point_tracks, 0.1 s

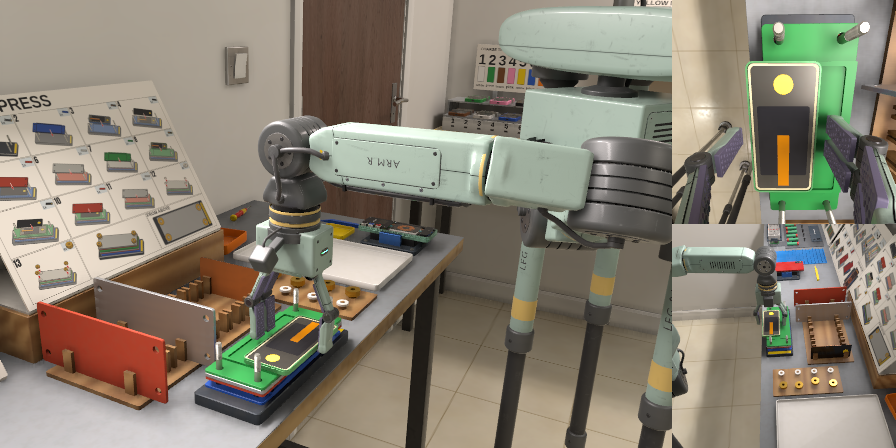R -56 142 833, -3 95 30, -89 -17 43, 82. Base. Camera 1306, 3 -95 -31
0: (293.6, 244.9, 0.797)
1: (326.8, 341.0, 0.812)
2: (259.6, 322.2, 0.855)
base: (0.000, 0.000, 0.000)

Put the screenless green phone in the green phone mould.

0: (293.9, 245.1, 0.796)
1: (317.3, 338.6, 0.817)
2: (268.6, 325.0, 0.848)
